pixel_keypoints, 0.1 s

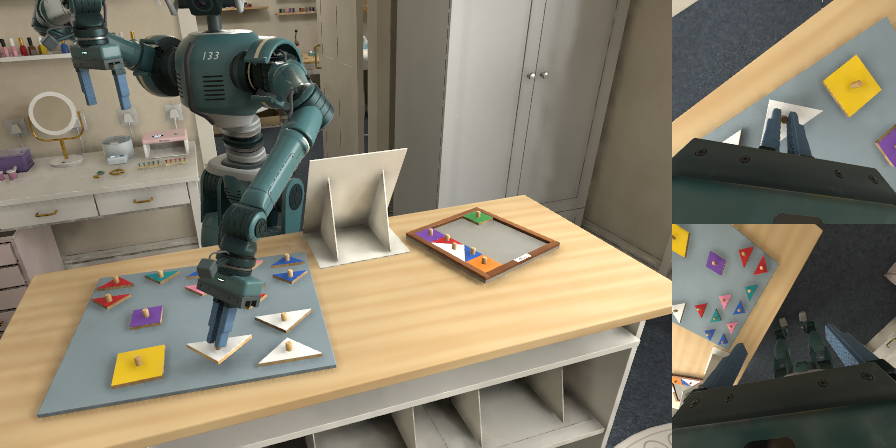R -511 -274 1057, 4 89 45, -86 -20 47, 110. L -209 201 832, -24 97 5, -82 -23 52, 10. Base. Camera 613, -4 -89 -45

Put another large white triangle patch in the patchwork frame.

R258232500 L427565503406658502413665507 B500500500
